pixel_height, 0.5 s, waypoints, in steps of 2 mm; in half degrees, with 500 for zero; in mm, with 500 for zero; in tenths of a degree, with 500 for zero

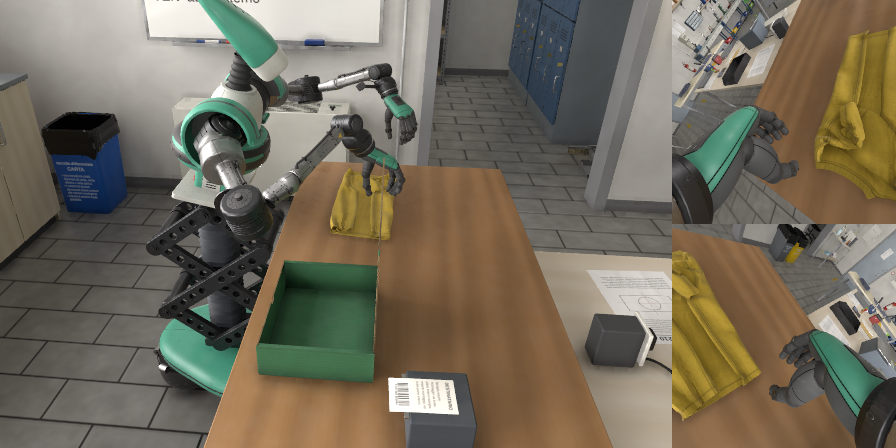R 120 640 1315, -1 100 -1, 94 1 35, 45, tips 15 17 124, 21 76 125, 4 77 125, -13 77 122, -28 79 109. L 204 648 1723, 1 100 1, -63 0 78, 44, tips 15 -17 124, 21 -77 125, 4 -76 125, -13 -77 122, -27 -79 109. Base. Camera 1597, 0 49 87, 100 -1 0

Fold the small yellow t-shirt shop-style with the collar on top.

R369178474501471501498t500501500i500500500m500500500r500499500l500499500 L395140468500529500498t500500500i500501500m500500500r500500500l499500500 B499500500
